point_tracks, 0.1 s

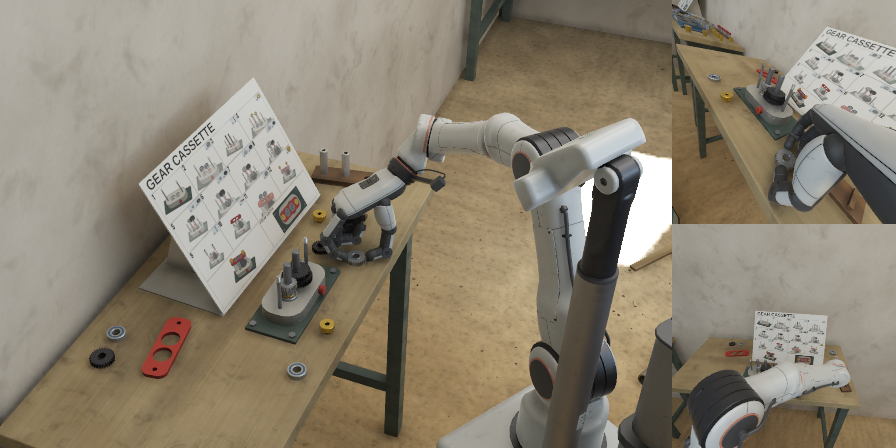R 40 75 1919, -9 92 37, -98 -1 -22, 19, tips 24 38 154, 24 95 156, 9 62 100, -14 58 89, -30 57 80. Base. Camera 1246, -1 -79 -62
0: (360.9, 205.1, 1.874)
1: (364.2, 260.3, 1.923)
2: (345.6, 260.4, 1.915)
3: (0.024, 0.038, 0.154)
4: (0.024, 0.095, 0.156)
5: (0.009, 0.062, 0.100)
6: (-0.014, 0.058, 0.089)
7: (-0.030, 0.057, 0.080)
base: (0.000, 0.000, 0.000)

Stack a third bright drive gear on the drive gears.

0: (361.0, 205.4, 1.874)
1: (360.8, 260.6, 1.922)
2: (349.4, 260.6, 1.916)
3: (0.024, 0.042, 0.153)
4: (0.025, 0.089, 0.155)
5: (0.009, 0.062, 0.099)
6: (-0.014, 0.058, 0.087)
